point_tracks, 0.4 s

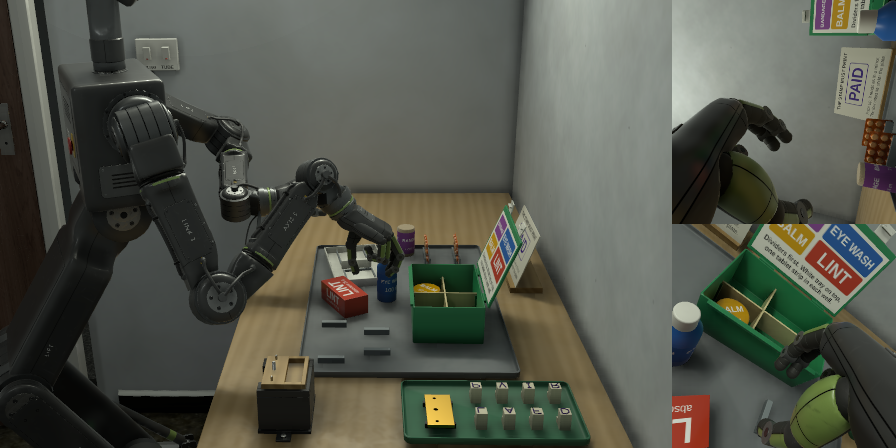R 72 87 1603, 1 93 37, 100 1 -6, 49, tips 15 14 124, 24 79 125, 7 79 125, -10 40 66, -22 39 60. L -6 -39 1833, 70 14 70, -69 35 63, 58, tips 15 -10 124, 24 -83 125, 6 -83 125, -10 -40 66, -21 -39 60. Base. Camera 778, -2 -93 -35
0: (371.8, 210.5, 1.559)
1: (353.9, 267.2, 1.606)
2: (389.3, 267.7, 1.601)
3: (0.015, 0.014, 0.124)
4: (0.024, 0.079, 0.125)
5: (0.007, 0.079, 0.125)
6: (-0.010, 0.040, 0.066)
7: (-0.022, 0.039, 0.060)
10: (292.9, 197.1, 1.749)
11: (320.5, 211.8, 1.857)
12: (344.6, 199.2, 1.808)
13: (0.015, -0.010, 0.124)
14: (0.024, -0.083, 0.125)
15: (0.006, -0.083, 0.125)
16: (-0.010, -0.040, 0.066)
17: (-0.021, -0.039, 0.060)
base: (0.000, 0.000, 0.000)

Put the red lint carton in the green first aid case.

0: (348.7, 216.8, 1.578)
1: (332.1, 275.7, 1.611)
2: (365.0, 270.8, 1.632)
5: (0.006, 0.079, 0.125)
6: (-0.011, 0.040, 0.066)
7: (-0.021, 0.039, 0.060)
10: (292.8, 197.2, 1.749)
11: (320.4, 211.9, 1.857)
12: (344.5, 199.3, 1.808)
14: (0.024, -0.084, 0.125)
15: (0.006, -0.084, 0.125)
17: (-0.021, -0.039, 0.059)
